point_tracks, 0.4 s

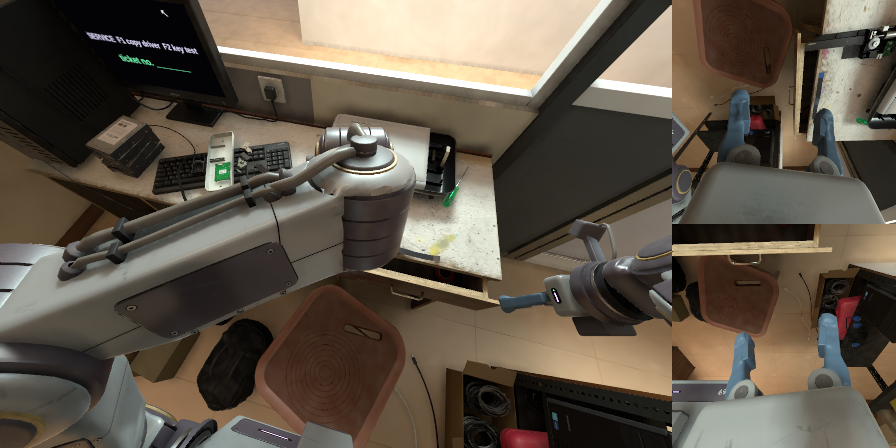R 310 124 348, -1 45 89, 100 1 1, 72. L 18 26 367, 1 46 89, 52 -76 39, 72. Base. Camera 1341, 0 -46 -89
0: (625.2, 288.2, 0.240)
1: (505.4, 302.8, 0.347)
2: (564.2, 303.0, 0.348)
10: (349.5, 197.7, 0.261)
11: (359.6, 218.0, 0.385)
12: (331.3, 262.2, 0.349)
base: (0.000, 0.000, 0.000)

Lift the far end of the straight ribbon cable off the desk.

0: (616.0, 290.0, 0.248)
1: (501.7, 303.7, 0.355)
2: (559.2, 303.9, 0.356)
10: (349.0, 201.8, 0.269)
11: (359.0, 220.4, 0.393)
12: (331.3, 263.9, 0.357)
